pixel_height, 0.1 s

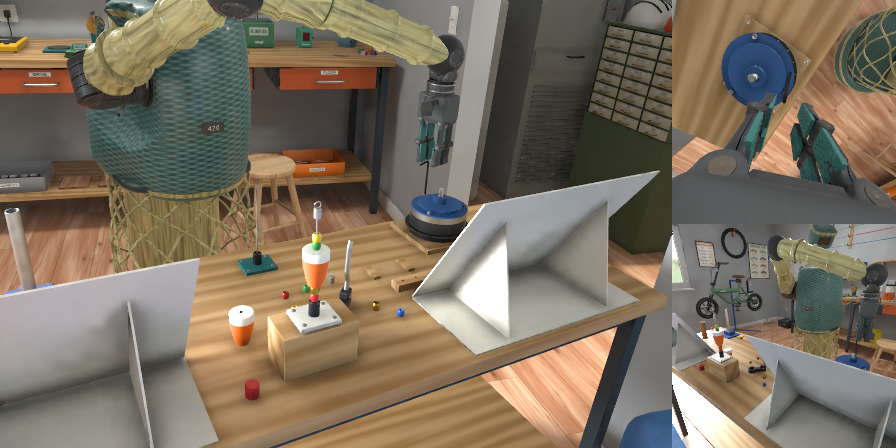R 249 435 1284, 1 100 -1, -66 1 75, 31. Camera 613, 2 44 90, 100 -5 0

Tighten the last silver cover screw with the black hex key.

R430152185500477500536
